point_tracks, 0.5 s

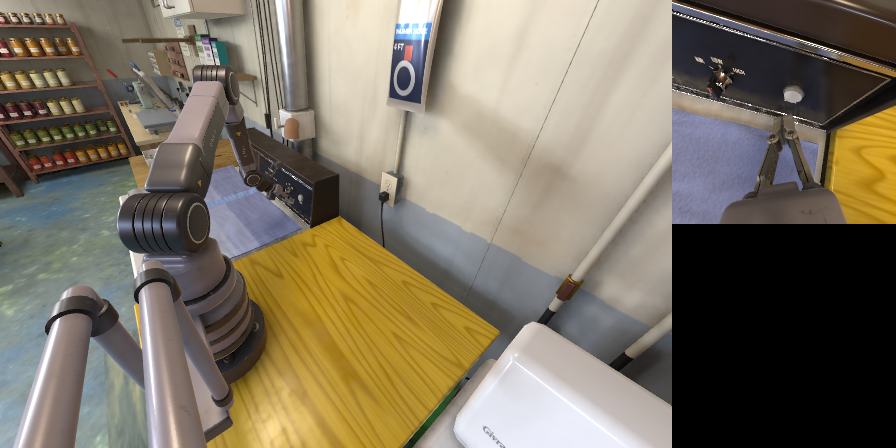R -175 -90 993, 48 33 81, 86 2 -51, 0. Camera 583, 0 -81 -58
0: (266.8, 184.8, 0.896)
1: (286.7, 199.3, 0.998)
2: (290.8, 199.1, 0.988)

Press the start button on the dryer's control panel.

0: (274.9, 183.0, 0.912)
1: (293.6, 197.4, 1.015)
2: (297.7, 197.2, 1.004)
